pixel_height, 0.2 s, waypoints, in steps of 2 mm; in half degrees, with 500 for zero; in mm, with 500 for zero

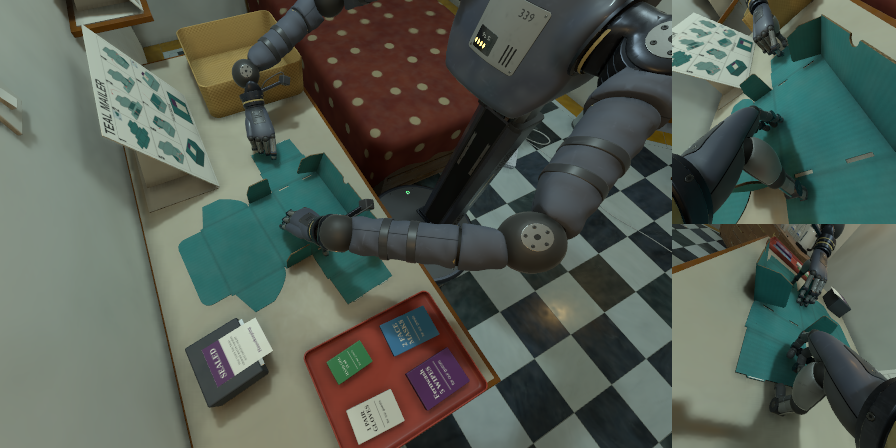R -175 713 633, 4 99 -15, 31 -15 -94, 28, tips 16 17 106, 16 77 108, 6 43 74, -10 40 66, -22 39 60. L -48 699 348, -4 100 1, 67 4 -74, 96, tips 15 16 121, 21 -106 124, 4 -107 125, -13 -107 122, -28 -104 102. Camera 1513, 3 88 48, 100 -3 0

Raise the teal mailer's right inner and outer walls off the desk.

R272155398501501499501t500500500i500500500m500500500r500500500l500500500 L312240393498501495497t498491501i500500500m500530501r500500500l500500500
